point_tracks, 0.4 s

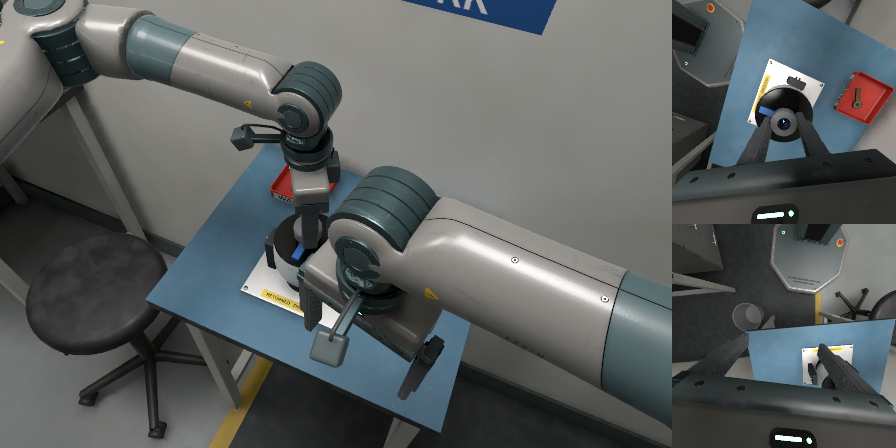R 27 155 558, -4 60 80, -80 -50 33, 128. L -46 7 758, -4 60 80, -14 -79 59, 45. Base. Camera 766, 4 -60 -80
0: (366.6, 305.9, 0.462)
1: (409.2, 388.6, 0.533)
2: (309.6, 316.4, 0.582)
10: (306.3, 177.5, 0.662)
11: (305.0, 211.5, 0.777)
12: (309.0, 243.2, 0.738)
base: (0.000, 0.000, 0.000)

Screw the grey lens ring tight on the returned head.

0: (366.5, 305.8, 0.462)
1: (409.1, 388.5, 0.533)
2: (309.5, 316.3, 0.582)
10: (306.1, 177.3, 0.662)
11: (295.8, 211.0, 0.777)
12: (318.2, 243.5, 0.739)
